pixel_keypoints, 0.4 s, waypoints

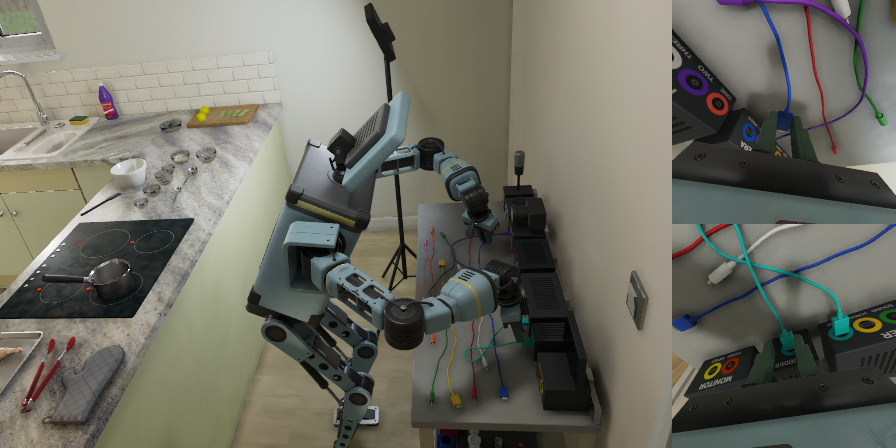R 506 302 1593, 37 81 45, 25 -55 79, 27. L 516 49 1992, 35 63 69, -70 -31 65, 19. Base. Camera 1239, -13 -84 -53

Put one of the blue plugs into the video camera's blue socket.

R660609495664668499672656487 L642477516652512504654517509 B500500500
